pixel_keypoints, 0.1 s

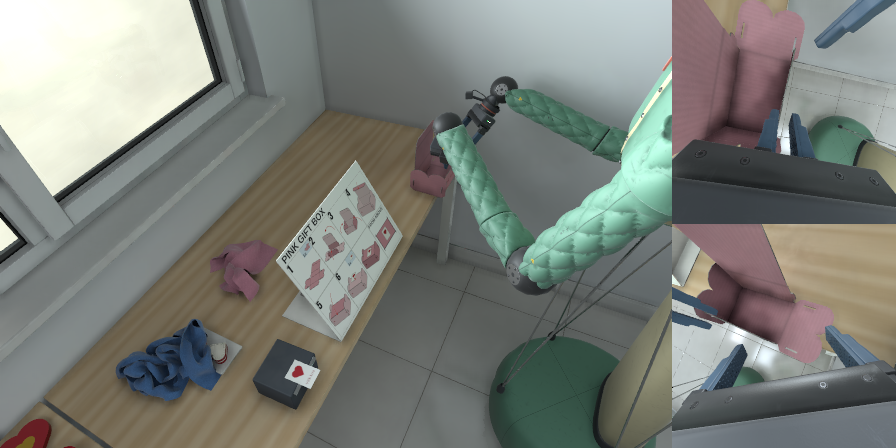R 454 -303 1578, -52 70 49, -7 -61 79, 110. L 386 -197 1491, 26 44 86, 86 30 -41, 16. Base. Camera 1802, -10 -70 -70

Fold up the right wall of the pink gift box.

R648331499630385500621361500 L611382502617415502607411502 B500500500
